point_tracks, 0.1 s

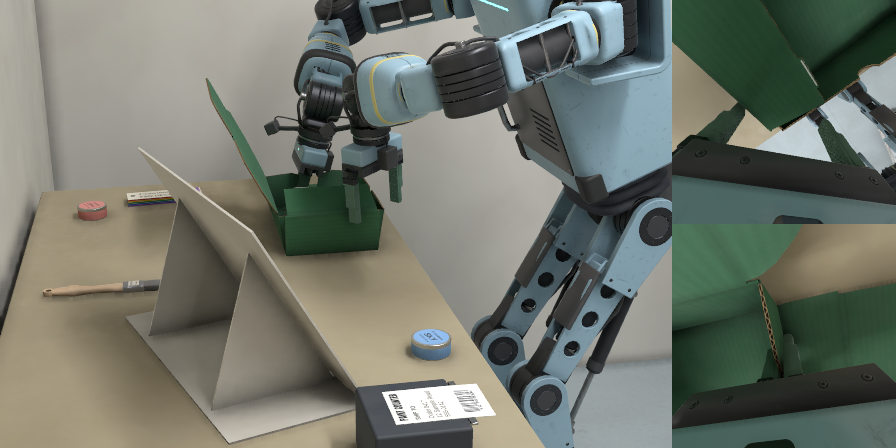R -77 -43 2104, -26 93 28, -17 -33 93, 3. L 70 -33 1882, 8 92 39, 66 -34 67, 102. Base. Camera 671, -1 -94 -33
0: (311.4, 143.8, 2.070)
1: (296.9, 203.1, 2.093)
2: (295.4, 199.6, 2.114)
10: (370.5, 140.0, 1.835)
11: (396.4, 193.4, 1.923)
12: (352.3, 216.0, 1.841)
base: (0.000, 0.000, 0.000)

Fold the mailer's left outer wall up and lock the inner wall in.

0: (311.5, 148.6, 2.073)
1: (297.5, 207.9, 2.096)
2: (295.9, 204.2, 2.118)
10: (369.8, 142.2, 1.837)
11: (388.1, 201.2, 1.912)
12: (351.9, 215.4, 1.842)
